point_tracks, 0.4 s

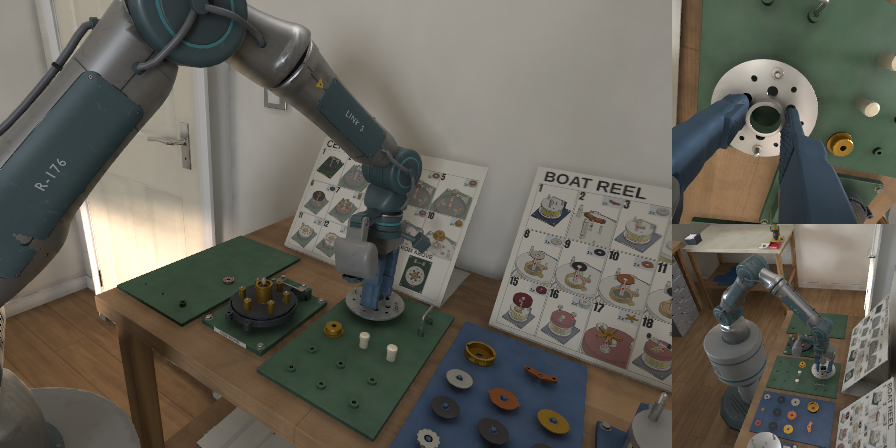R 65 141 724, -11 94 32, -54 21 -81, 38. Base. Camera 431, 7 -93 -37
0: (379.3, 238.6, 0.686)
1: (377.0, 293.2, 0.748)
2: (362.3, 304.6, 0.701)
base: (0.000, 0.000, 0.000)

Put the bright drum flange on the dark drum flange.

0: (346.4, 215.0, 0.660)
1: (345.9, 274.3, 0.719)
2: (330.0, 283.5, 0.676)
